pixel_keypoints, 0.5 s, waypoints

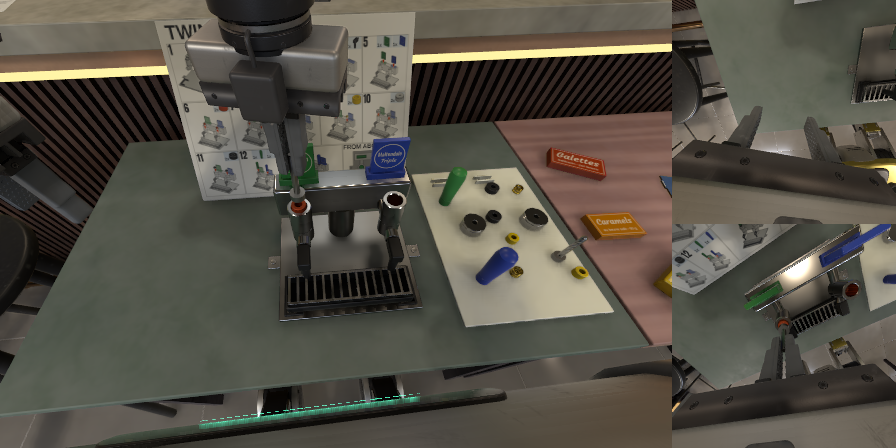R -48 -68 293, 1 57 82, 99 13 -10, 6. L -301 -22 281, 0 57 82, 97 20 -14, 59. Base. Head -6 55. Camera 428, 0 -57 -82

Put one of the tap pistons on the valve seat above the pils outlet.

R435236537448412524465415526 L101299500 B500500500 E499500
